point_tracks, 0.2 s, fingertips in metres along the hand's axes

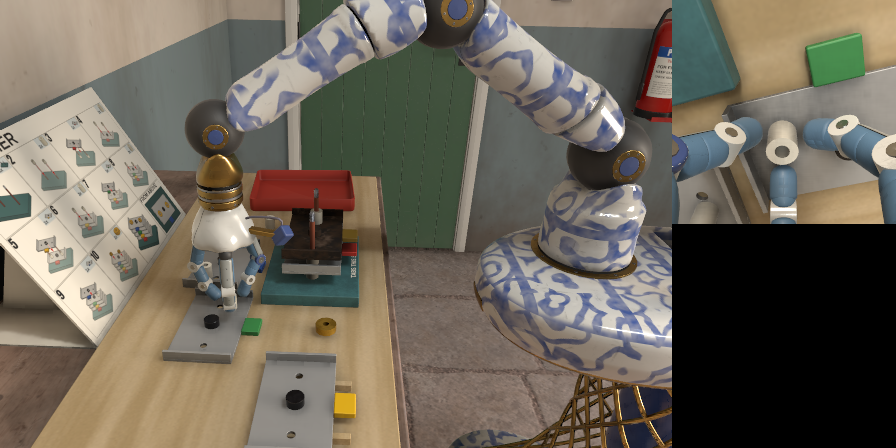R -159 104 779, -2 89 45, -74 29 -61, 29, tips 0 -24 146, 19 11 146, -19 11 146. Base. Camera 487, 2 -89 -45
0: (221.8, 220.7, 0.725)
1: (241.9, 287.1, 0.794)
2: (213.3, 299.4, 0.764)
3 thumb: (0.000, -0.024, 0.146)
4 index: (0.019, 0.011, 0.146)
5 middle: (-0.019, 0.011, 0.146)
base: (0.000, 0.000, 0.000)

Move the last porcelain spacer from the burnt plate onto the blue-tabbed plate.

0: (224.9, 200.0, 0.717)
1: (249.3, 267.0, 0.791)
2: (211.5, 282.5, 0.752)
3 thumb: (0.000, -0.029, 0.146)
4 index: (0.026, 0.016, 0.146)
5 middle: (-0.026, 0.015, 0.146)
